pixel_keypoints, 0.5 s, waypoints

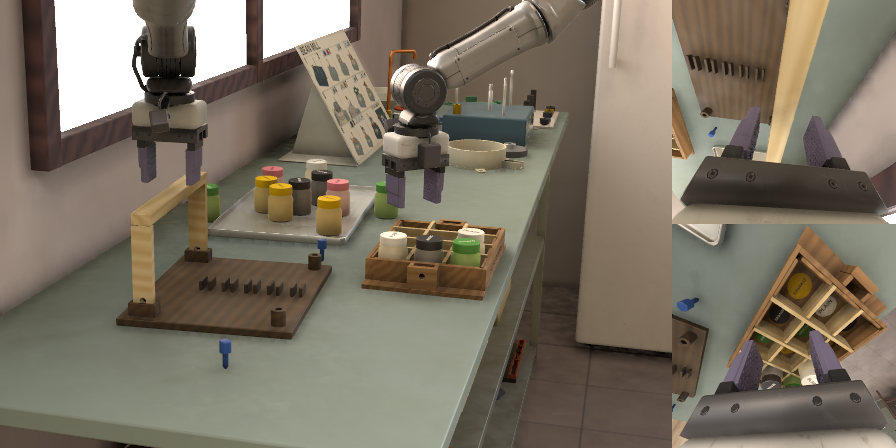R 126 -44 1799, -2 96 27, 87 -12 48, 59. L -235 -72 1597, -2 96 27, -98 -7 17, 55. Base. Camera 539, 2 -96 -27

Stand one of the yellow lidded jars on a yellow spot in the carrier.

R493330570472436570512429568 L334298500 B500500500
